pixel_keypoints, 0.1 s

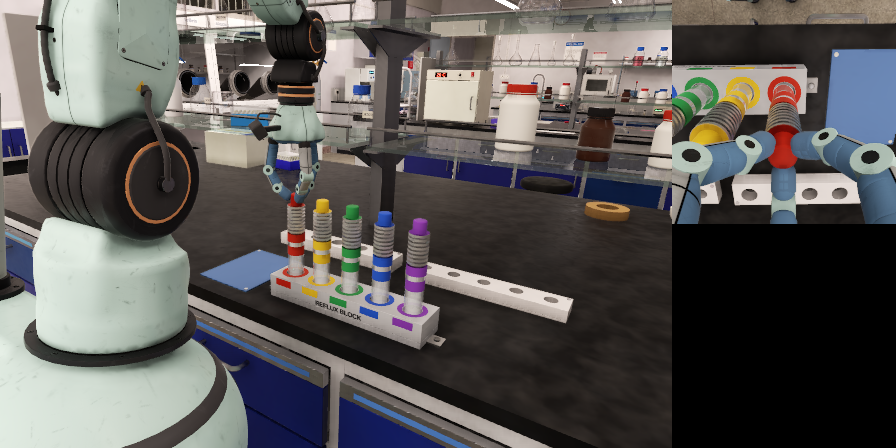R -69 -53 783, -3 95 32, -42 -30 86, 14, tips 0 -15 145, 12 7 145, -13 7 145. Base. Camera 1205, 2 -95 -31

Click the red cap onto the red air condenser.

R460354504462461511457457496t500515492i484489490m517491490 B500500500
